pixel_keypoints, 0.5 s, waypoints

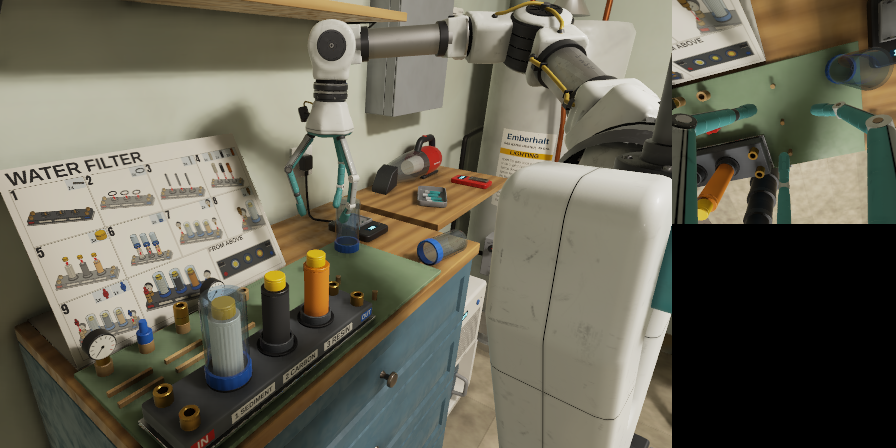R -16 -27 820, -3 93 37, 99 -3 15, 79, tips 0 -46 199, 40 23 199, -40 23 200. Base. Camera 433, 2 -93 -38

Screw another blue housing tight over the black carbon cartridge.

R514370646495458611529445664t500500500i500500500m500501500 B500500500
